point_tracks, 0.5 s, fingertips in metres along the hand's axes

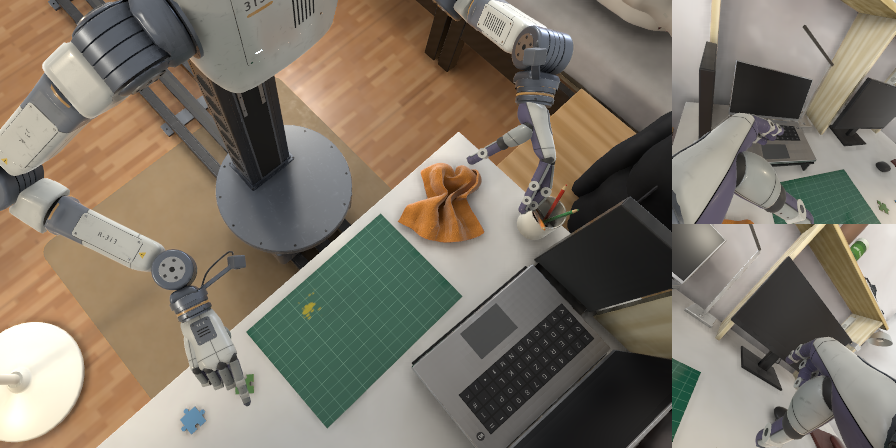R -176 275 892, 23 80 55, 42 43 -80, 65, tips 15 -8 124, 15 100 125, 6 44 75, -10 40 67, -21 39 61. L 274 -70 839, -63 70 34, -65 -71 25, 96, tips 15 12 123, 21 -106 124, 4 -106 125, -13 -107 122, -28 -104 102. Base. Camera 1092, 1 -31 -95
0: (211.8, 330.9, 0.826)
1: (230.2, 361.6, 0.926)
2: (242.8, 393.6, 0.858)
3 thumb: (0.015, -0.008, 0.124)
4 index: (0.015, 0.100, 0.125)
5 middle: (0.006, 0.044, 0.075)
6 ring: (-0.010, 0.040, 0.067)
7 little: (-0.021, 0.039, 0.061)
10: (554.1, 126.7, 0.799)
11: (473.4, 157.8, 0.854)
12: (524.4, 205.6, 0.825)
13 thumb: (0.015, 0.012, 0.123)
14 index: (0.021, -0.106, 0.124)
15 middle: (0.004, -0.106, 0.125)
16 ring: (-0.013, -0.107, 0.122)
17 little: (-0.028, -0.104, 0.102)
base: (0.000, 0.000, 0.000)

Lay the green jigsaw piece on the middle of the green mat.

0: (212.4, 355.0, 0.846)
1: (235.6, 368.3, 0.955)
2: (239.8, 393.5, 0.922)
3 thumb: (0.016, 0.015, 0.107)
4 index: (0.015, 0.079, 0.109)
7 little: (-0.022, 0.039, 0.060)
10: (554.2, 126.8, 0.799)
11: (473.5, 157.9, 0.854)
12: (524.4, 205.8, 0.825)
